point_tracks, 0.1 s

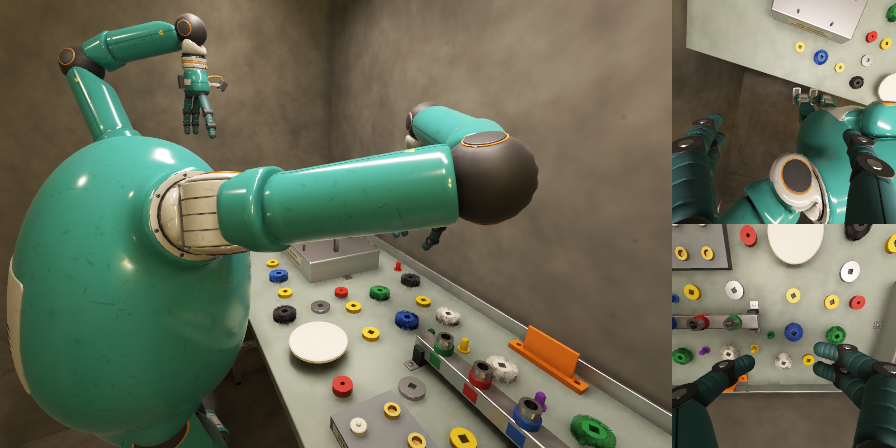R 161 33 680, -3 94 33, -50 -30 81, 60, tips 0 -39 137, 12 38 138, -12 38 138. L -361 -249 869, -3 95 32, 66 26 -70, 126, tips 0 75 145, 12 -74 147, -12 -74 147. Base. Camera 489, 3 -94 -33
0: (418.5, 182.2, 0.641)
1: (425.7, 245.6, 0.648)
2: (399.2, 232.5, 0.713)
3: (0.000, -0.039, 0.137)
4: (0.012, 0.038, 0.138)
5: (-0.012, 0.038, 0.138)
10: (195.2, 80.9, 0.831)
11: (210.7, 131.6, 0.818)
12: (190.3, 128.1, 0.921)
13: (0.000, 0.075, 0.145)
14: (0.012, -0.074, 0.147)
15: (-0.012, -0.074, 0.147)
base: (0.000, 0.000, 0.000)

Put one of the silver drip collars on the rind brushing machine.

0: (419.8, 205.5, 0.622)
1: (427.4, 270.3, 0.630)
2: (399.5, 254.8, 0.694)
10: (195.1, 80.9, 0.830)
11: (210.7, 131.6, 0.818)
12: (190.3, 128.1, 0.921)
